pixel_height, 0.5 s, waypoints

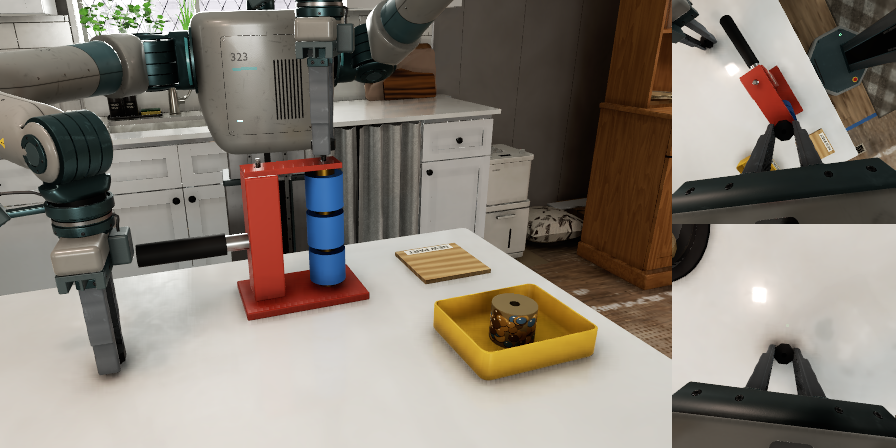R -287 371 550, 0 100 0, -25 0 97, 32. L -22 155 738, 0 100 0, 10 0 100, 32. Base. Camera 388, -1 35 94, 100 2 0

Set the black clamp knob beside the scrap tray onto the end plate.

R110352016500500500490 L323146227500500500469 B500500500
